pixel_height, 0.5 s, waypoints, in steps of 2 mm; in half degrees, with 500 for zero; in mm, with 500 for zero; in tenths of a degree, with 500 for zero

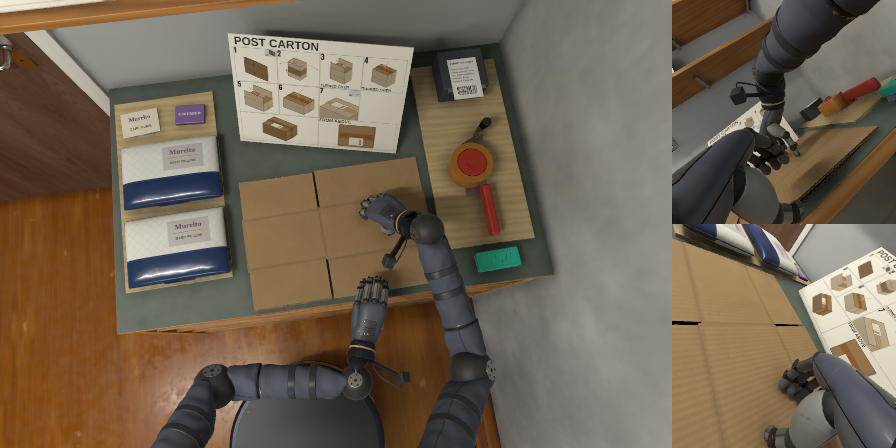R 109 1207 284, -1 100 2, -75 -2 66, 46, tips 14 15 124, 21 77 125, 4 76 125, -12 77 122, -28 79 109. L 110 1189 103, 15 74 65, -16 67 -73, 47, tips 15 -16 124, 21 -78 125, 4 -78 125, -12 -78 122, -28 -80 110. Base. Camera 2034, 0 97 23, 100 0 0

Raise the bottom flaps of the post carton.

R375224406498500498486t501510499i500495500m500498500r500500500l501501500 L378292421500500500501t500500500i500500500m500500500r500500500l500500500 B500500500
